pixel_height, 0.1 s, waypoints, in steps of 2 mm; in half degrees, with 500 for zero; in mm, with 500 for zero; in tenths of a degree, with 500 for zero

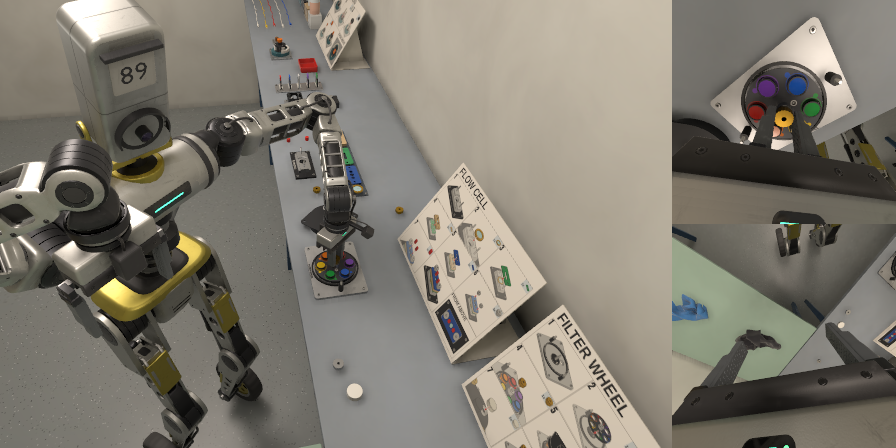R -265 520 402, 0 100 0, 55 0 84, 110. L 28 934 867, 0 100 0, -60 0 -80, 23. Base. Camera 1833, 2 68 73, 100 -3 0

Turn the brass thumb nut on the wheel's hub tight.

R130296656 L334257450500552500477 B500500500
